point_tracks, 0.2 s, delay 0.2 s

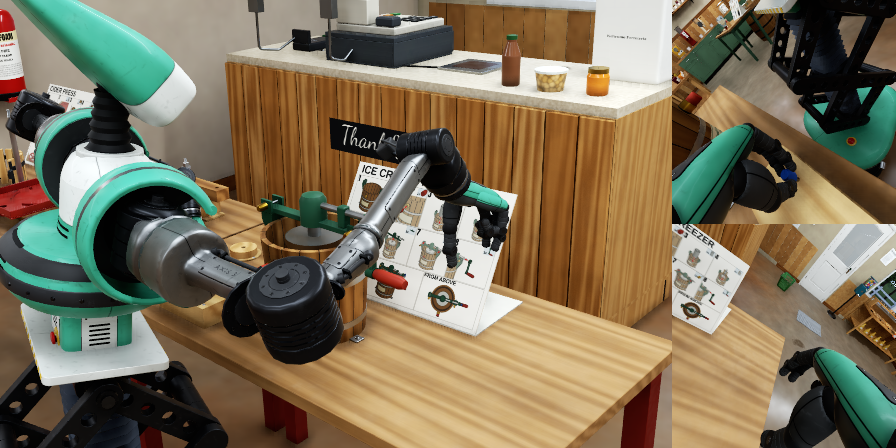R 210 40 1289, 8 92 39, 78 -30 55, 71, tips 14 4 124, 24 89 126, 6 90 126, -10 41 67, -21 39 59. L -315 127 1821, 3 93 36, -35 -33 88, 8, tips 15 -35 124, 24 -57 126, 7 -58 125, -10 -41 58, -21 -40 52. Base. Camera 846, -4 -93 -36
0: (469.7, 175.8, 1.242)
1: (450.1, 258.2, 1.264)
2: (490.7, 239.6, 1.314)
3: (0.014, 0.004, 0.124)
4: (0.024, 0.089, 0.126)
5: (0.006, 0.090, 0.126)
6: (-0.010, 0.041, 0.067)
7: (-0.021, 0.039, 0.059)
10: (185.6, 229.8, 1.778)
11: (189.3, 278.6, 1.833)
12: (191.9, 283.5, 1.808)
13: (0.015, -0.035, 0.124)
14: (0.024, -0.057, 0.126)
15: (0.007, -0.058, 0.125)
16: (-0.010, -0.041, 0.058)
17: (-0.021, -0.040, 0.052)
base: (0.000, 0.000, 0.000)

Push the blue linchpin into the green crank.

0: (469.7, 175.8, 1.241)
1: (450.1, 258.3, 1.264)
2: (490.7, 239.7, 1.313)
3: (0.015, 0.003, 0.125)
4: (0.024, 0.090, 0.126)
10: (193.9, 204.7, 1.741)
11: (194.9, 256.4, 1.790)
12: (197.7, 259.7, 1.773)
13: (0.017, -0.046, 0.121)
14: (0.023, -0.050, 0.124)
15: (0.006, -0.054, 0.123)
16: (-0.010, -0.042, 0.057)
17: (-0.021, -0.041, 0.052)
